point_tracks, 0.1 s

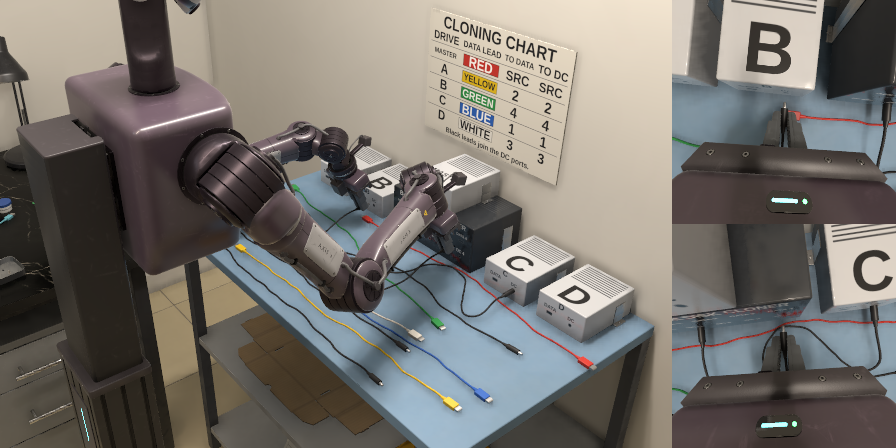R 245 49 1695, 36 65 67, 57 42 -71, 9. L 64 -51 1924, 34 64 69, 62 40 -68, 9. Base. Camera 995, -1 -86 -52
0: (430.0, 209.0, 1.615)
1: (440.4, 242.1, 1.706)
2: (449.2, 247.8, 1.685)
10: (344.5, 170.0, 1.842)
11: (363.9, 205.0, 1.914)
12: (356.5, 200.6, 1.934)
base: (0.000, 0.000, 0.000)

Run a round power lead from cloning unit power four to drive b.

0: (432.1, 220.5, 1.629)
1: (443.1, 252.9, 1.717)
2: (449.3, 256.9, 1.704)
10: (344.9, 172.3, 1.849)
11: (363.2, 206.6, 1.924)
12: (358.2, 203.5, 1.938)
